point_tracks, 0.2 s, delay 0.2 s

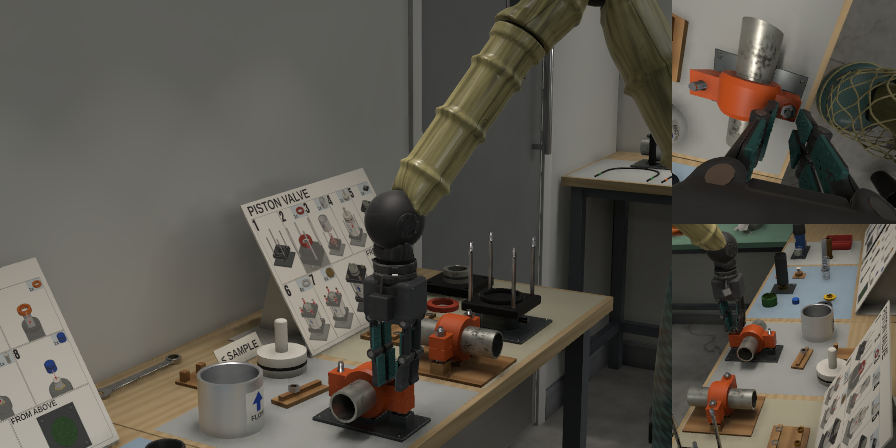R 88 219 1607, 2 97 23, 83 11 -54, 26. Camera 683, -2 -97 -23
0: (394.1, 293.5, 1.580)
1: (381.1, 368.5, 1.619)
2: (408.1, 374.2, 1.595)

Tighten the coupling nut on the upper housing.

0: (399.9, 294.0, 1.577)
1: (384.8, 371.9, 1.605)
2: (416.1, 372.0, 1.602)
